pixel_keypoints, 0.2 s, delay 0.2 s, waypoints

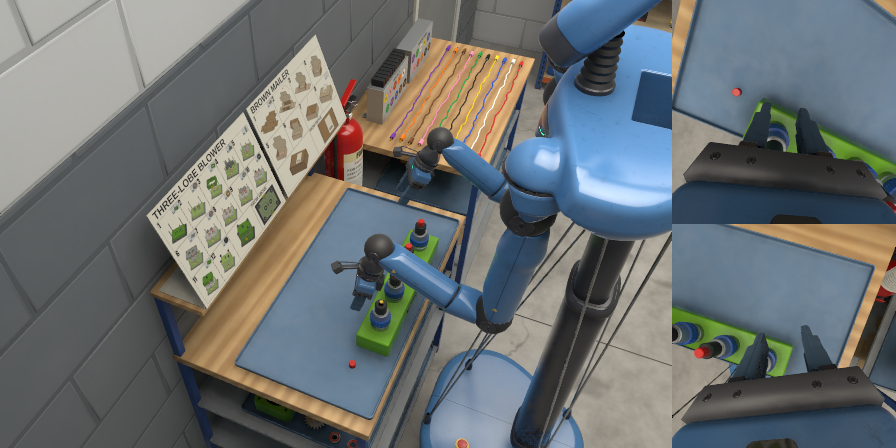R 204 -91 1947, -41 65 64, -5 -71 70, 47. L 58 208 1748, -22 66 72, 14 -71 69, 37. Base. Camera 1557, -2 -70 -71

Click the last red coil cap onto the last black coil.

R584413500566465500564443500 L528625492515652490518677489 B500500500
